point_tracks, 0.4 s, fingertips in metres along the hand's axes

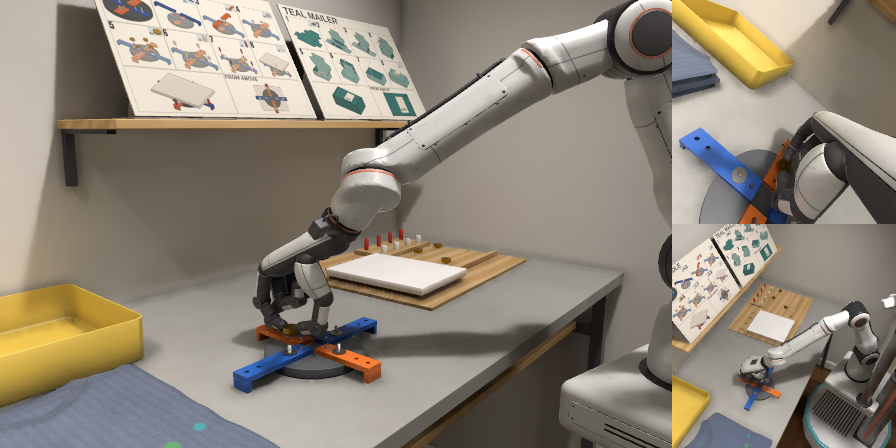R -72 181 897, 0 98 17, -83 -9 54, 7, tips 22 46 153, 25 84 155, 9 64 89, -15 62 79, -32 60 72. Base. Camera 358, 0 -98 -18
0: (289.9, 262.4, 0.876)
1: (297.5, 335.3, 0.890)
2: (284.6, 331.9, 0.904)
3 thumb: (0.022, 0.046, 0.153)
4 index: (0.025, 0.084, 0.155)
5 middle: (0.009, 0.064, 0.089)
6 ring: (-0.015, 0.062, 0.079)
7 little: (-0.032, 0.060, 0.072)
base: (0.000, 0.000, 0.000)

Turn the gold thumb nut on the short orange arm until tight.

0: (288.9, 262.2, 0.876)
1: (295.4, 334.5, 0.893)
2: (284.9, 332.5, 0.902)
3 thumb: (0.028, 0.059, 0.148)
4 index: (0.029, 0.072, 0.150)
7 little: (-0.031, 0.060, 0.072)
